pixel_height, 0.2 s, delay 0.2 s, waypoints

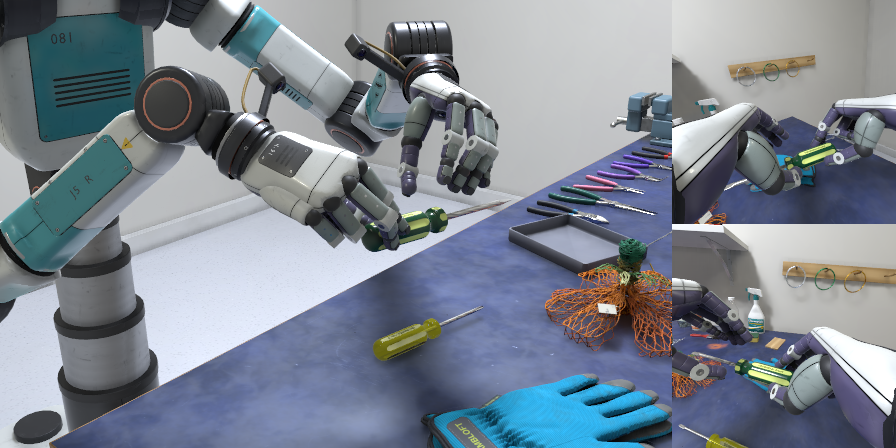R 40 243 617, 61 77 19, 57 -25 -78, 20, tips 17 29 121, 23 64 123, 5 64 122, -8 29 65, -17 31 57. L 90 210 672, -27 77 -58, -54 37 75, 44, tips 15 -18 122, 21 -79 123, 4 -76 123, -12 -77 120, -28 -79 107. Camera 423, -1 36 93, 100 2 0

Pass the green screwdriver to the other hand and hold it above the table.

R381229179499501500485t503529486i498483495m500486494r500500500l501500501 L418218179499501501497t500497500i500503500m500502500r500503500l500503501
